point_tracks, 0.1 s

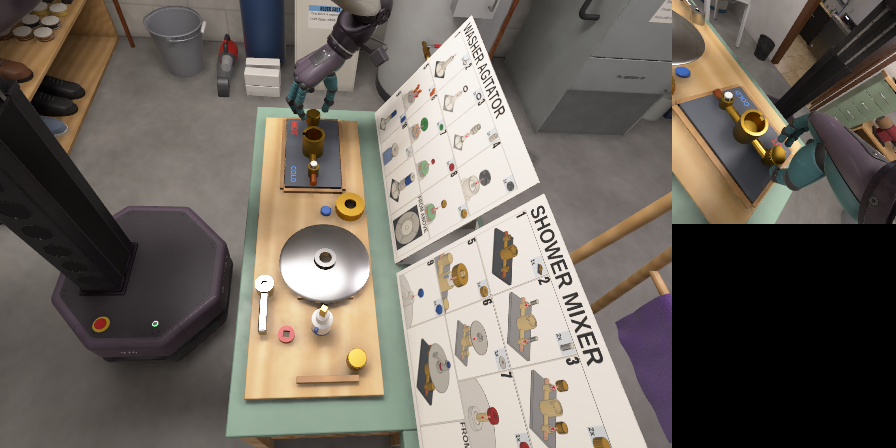R -49 -251 849, -9 53 84, -91 30 -28, 38, tips 15 20 124, 23 73 125, 6 73 125, -10 40 66, -22 39 60. Base. Camera 668, 9 -53 -84
0: (315.2, 60.3, 0.748)
1: (324.8, 105.9, 0.858)
2: (300.2, 111.5, 0.841)
3: (0.015, 0.020, 0.124)
4: (0.023, 0.073, 0.125)
5: (0.006, 0.073, 0.125)
6: (-0.010, 0.040, 0.066)
7: (-0.022, 0.039, 0.060)
base: (0.000, 0.000, 0.000)

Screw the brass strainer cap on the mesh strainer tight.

0: (315.0, 64.7, 0.756)
1: (322.7, 109.8, 0.864)
2: (302.0, 114.4, 0.851)
3: (0.015, 0.025, 0.124)
4: (0.023, 0.068, 0.125)
5: (0.006, 0.068, 0.125)
6: (-0.010, 0.041, 0.065)
7: (-0.021, 0.039, 0.060)
